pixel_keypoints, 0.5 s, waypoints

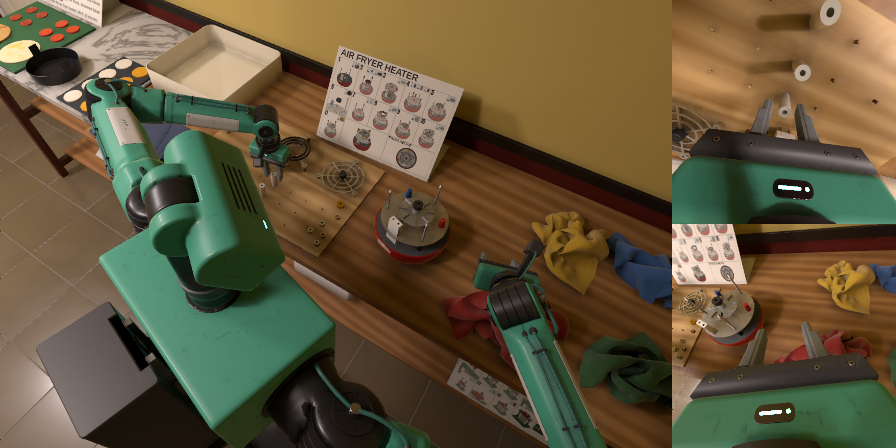R 349 81 914, 23 -28 93, 96 24 -16, 52. L -191 -152 1312, -1 58 81, -93 -31 21, 34. Base. Camera 1887, 1 -58 -81

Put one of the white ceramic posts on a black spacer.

R669590500 L433383502435424499440428505 B500500500
